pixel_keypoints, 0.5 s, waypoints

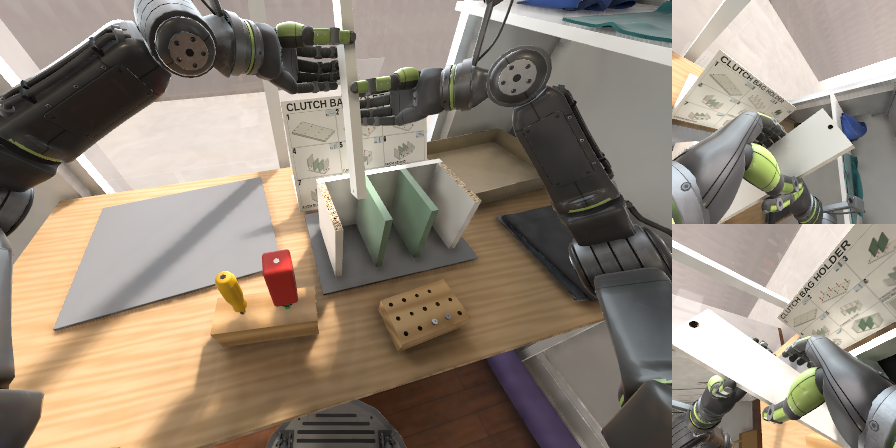R 29 -212 405, -99 13 -6, -10 -32 94, 84, tips 15 -2 124, 21 96 126, 4 97 125, -13 97 122, -27 94 107. L 8 -270 383, 99 -9 9, 11 29 -95, 60, tips 14 -5 125, 21 -80 125, 4 -81 125, -12 -80 121, -27 -87 110. Base. Head 0 47. Camera 526, 0 -68 -74

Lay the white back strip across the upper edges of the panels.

R587293500522296513512311491t500505500i500497500m500495500r500495500l499494502 L426241499507225520501248482t505459493i499523495m500510498r499507499l500500500 B500500500 E499500
